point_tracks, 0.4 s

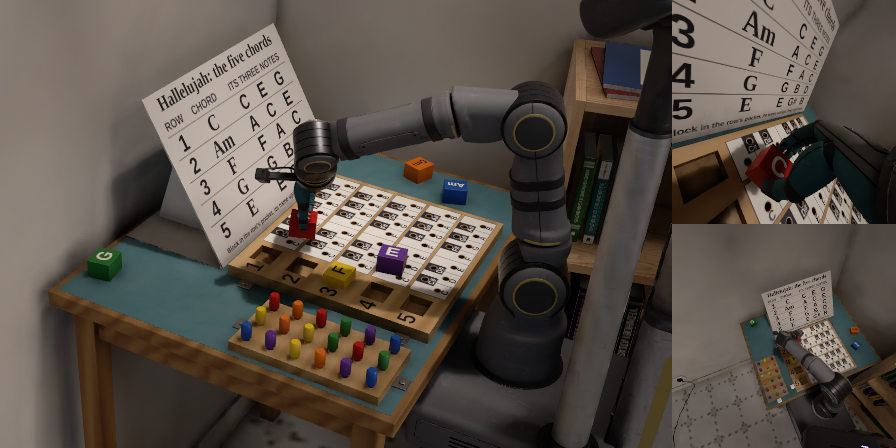R -52 -13 1621, -9 84 54, 6 -53 84, 33, tips 12 14 104, 20 60 105, 6 61 105. Base. Camera 918, 7 -85 -52
0: (308.9, 151.2, 1.557)
1: (301.9, 223.8, 1.599)
2: (304.9, 206.7, 1.644)
3: (0.012, 0.014, 0.104)
4: (0.020, 0.060, 0.105)
5: (0.006, 0.061, 0.105)
base: (0.000, 0.000, 0.000)

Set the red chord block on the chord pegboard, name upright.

0: (299.9, 153.4, 1.540)
1: (293.6, 223.3, 1.591)
2: (283.6, 210.3, 1.618)
3: (0.014, 0.032, 0.101)
4: (0.019, 0.051, 0.103)
5: (0.005, 0.052, 0.102)
